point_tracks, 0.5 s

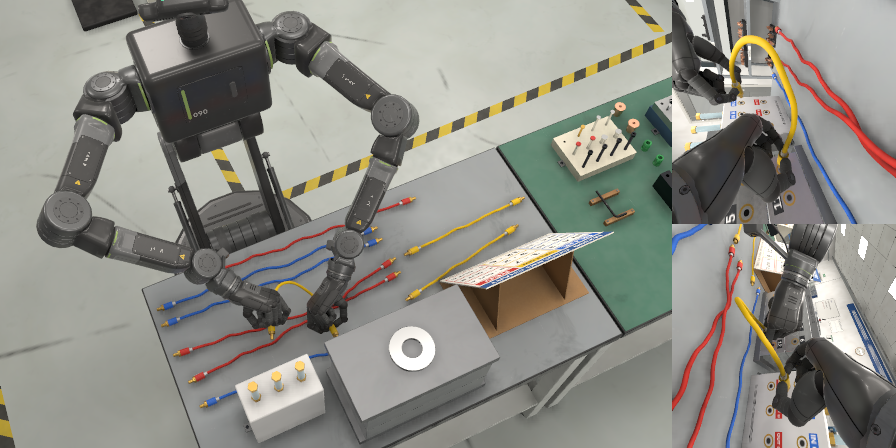R -146 240 1715, 23 88 40, 97 -19 -15, 4, tips 18 33 106, 18 59 108, 6 45 63, -10 42 56, -22 41 51. L -8 254 1776, 32 90 31, 90 -39 21, 4, tips 18 -33 106, 18 -59 108, 6 -45 63, -10 -43 56, -22 -42 51. Base. Camera 1745, -1 -49 -87
0: (257.2, 282.8, 1.667)
1: (266.7, 328.2, 1.717)
2: (276.5, 326.5, 1.713)
3: (0.018, 0.033, 0.106)
4: (0.018, 0.059, 0.108)
5: (0.006, 0.045, 0.063)
6: (-0.010, 0.042, 0.056)
7: (-0.022, 0.041, 0.051)
10: (315.5, 286.0, 1.739)
11: (336.4, 327.8, 1.779)
12: (327.2, 332.1, 1.774)
13: (0.018, -0.033, 0.106)
14: (0.018, -0.059, 0.108)
15: (0.006, -0.045, 0.063)
16: (-0.010, -0.043, 0.056)
17: (-0.022, -0.042, 0.051)
base: (0.000, 0.000, 0.000)

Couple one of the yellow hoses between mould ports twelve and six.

0: (253.0, 291.9, 1.640)
1: (275.1, 336.8, 1.679)
2: (282.9, 332.7, 1.678)
3: (0.020, 0.046, 0.100)
4: (0.021, 0.046, 0.100)
5: (0.006, 0.045, 0.062)
6: (-0.011, 0.042, 0.057)
7: (-0.021, 0.041, 0.052)
10: (315.7, 291.4, 1.742)
11: (335.0, 333.8, 1.781)
12: (327.4, 337.2, 1.777)
13: (0.018, -0.037, 0.105)
14: (0.019, -0.053, 0.105)
15: (0.006, -0.045, 0.062)
16: (-0.010, -0.042, 0.056)
